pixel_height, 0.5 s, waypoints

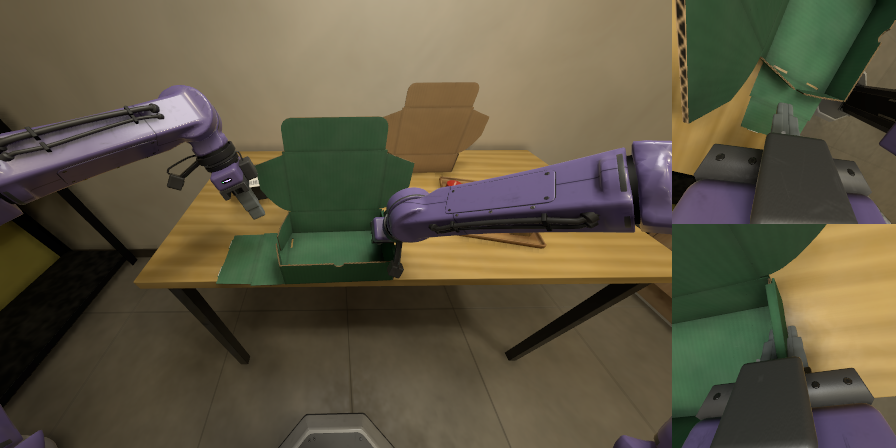R 124 426 398, -2 85 53, 100 0 4, 13. L -178 325 387, 29 96 -2, 31 -11 -94, 0. Base. Head -1 43. Camera 455, 0 68 73, 100 0 0

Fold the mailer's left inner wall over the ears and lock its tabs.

R380228028501503503491 L229213111473433480500 B500500500
